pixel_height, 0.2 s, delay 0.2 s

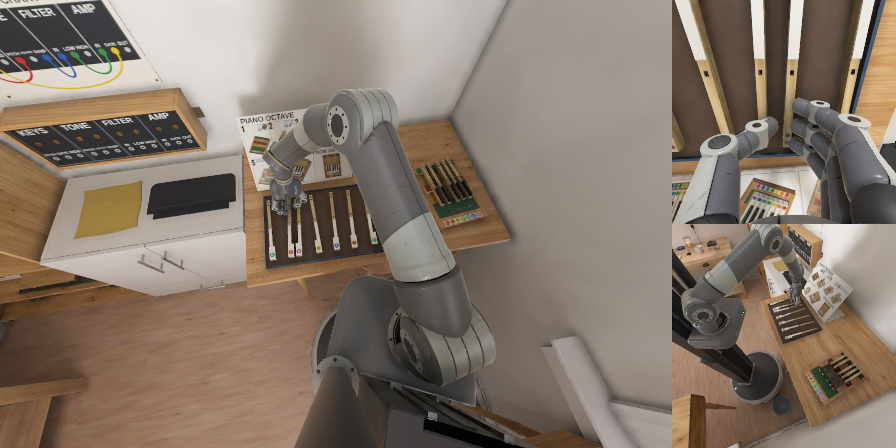R -186 874 513, -5 100 0, -99 -5 -9, 15, tips 0 -20 176, 30 18 178, 0 19 178, -30 19 178. Base. Camera 918, 0 90 44, 100 0 0

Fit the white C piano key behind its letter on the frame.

R288205037i500500500m500500500r500500500 B500500500
